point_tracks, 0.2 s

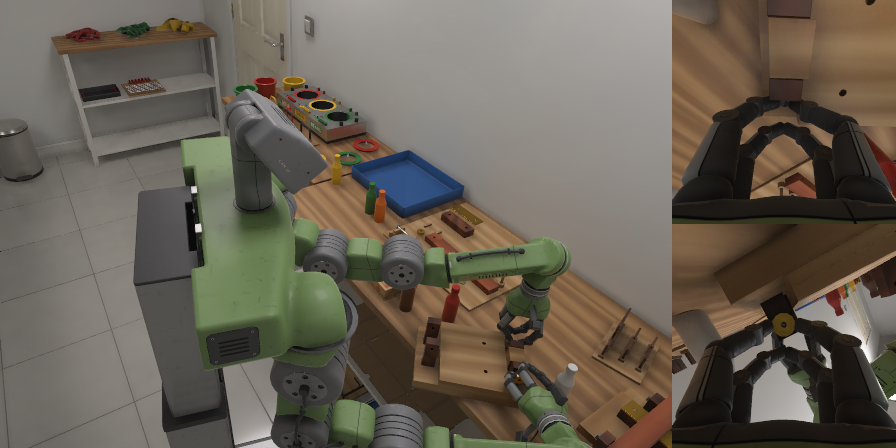R 422 335 1059, 4 -32 95, -87 -48 -12, 20, tips 18 -18 146, 18 18 147, -18 6 145, -18 -5 144. L 438 272 1164, -5 80 59, -98 -15 12, 6, tips 18 11 144, 18 -11 145, -18 -4 146, -18 5 145. Base. Camera 961, 4 -80 -59
0: (544.9, 411.0, 0.945)
1: (531.8, 377.7, 1.061)
2: (517.2, 369.7, 1.056)
3: (0.018, -0.018, 0.146)
4: (0.018, 0.018, 0.147)
5: (-0.018, 0.006, 0.145)
6: (-0.018, -0.005, 0.144)
10: (528.1, 299.5, 1.093)
11: (508.3, 333.3, 1.166)
12: (519.3, 335.2, 1.163)
13: (0.018, 0.011, 0.144)
14: (0.018, -0.011, 0.145)
15: (-0.018, -0.004, 0.146)
16: (-0.018, 0.005, 0.145)
base: (0.000, 0.000, 0.000)

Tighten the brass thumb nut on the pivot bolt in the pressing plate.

0: (551.7, 415.0, 0.949)
1: (529.9, 378.1, 1.064)
2: (523.4, 371.5, 1.056)
3: (0.018, -0.015, 0.145)
4: (0.018, 0.013, 0.146)
5: (-0.018, 0.003, 0.144)
6: (-0.018, -0.002, 0.144)
10: (528.3, 299.7, 1.093)
11: (509.8, 333.7, 1.165)
12: (518.2, 335.2, 1.163)
13: (0.018, -0.026, 0.117)
14: (0.018, 0.041, 0.092)
15: (-0.018, 0.048, 0.088)
16: (-0.018, -0.047, 0.090)
